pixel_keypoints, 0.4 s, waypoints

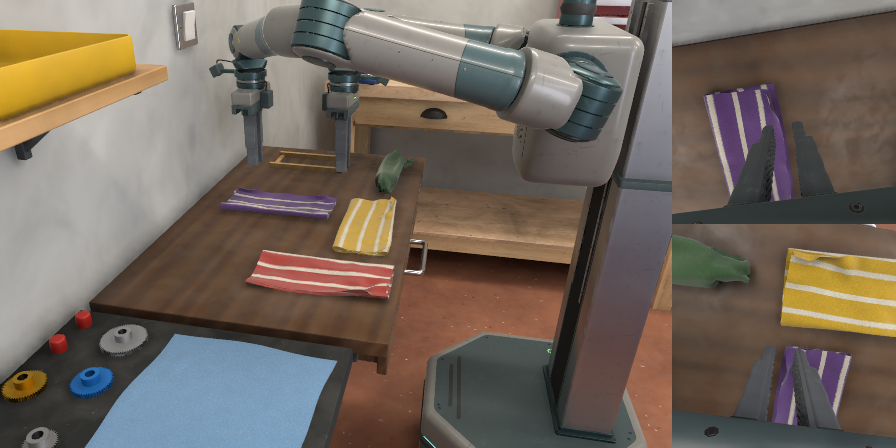R 15 -135 1240, -1 92 39, -22 38 -90, 20. L -188 -154 1276, -1 89 45, 21 -43 88, 20. Base. Camera 1333, 1 -89 -45

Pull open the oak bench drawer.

R509330497508405497506413497 L417322497423395497417403497 B430548498
